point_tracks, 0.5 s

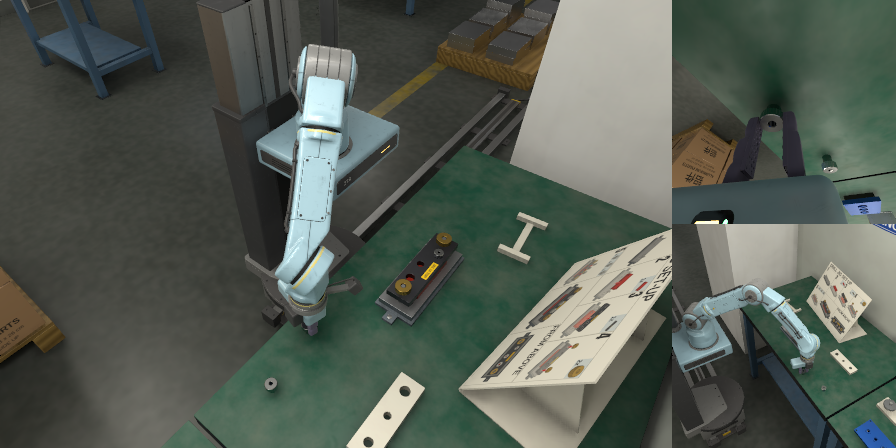R -48 200 897, 2 69 72, 59 58 -57, 25. Base. Camera 1630, -2 -70 -72
0: (306.3, 289.8, 0.810)
1: (303.7, 318.3, 0.910)
2: (316.5, 334.4, 0.884)
base: (0.000, 0.000, 0.000)

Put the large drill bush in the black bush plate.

0: (335.2, 264.2, 0.794)
1: (333.0, 300.2, 0.886)
2: (339.2, 307.3, 0.875)
